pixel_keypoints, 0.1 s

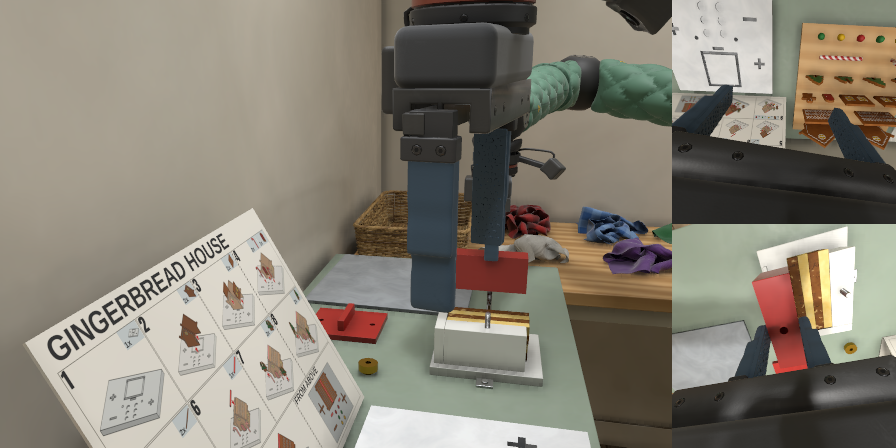R 243 39 977, 1 97 25, -25 25 -94, 34. L 73 15 356, 2 97 25, -43 24 -87, 110. Base. Camera 453, -2 -97 -25

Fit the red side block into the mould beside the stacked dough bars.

R657428502654534497653547506 L634211500 B500500500
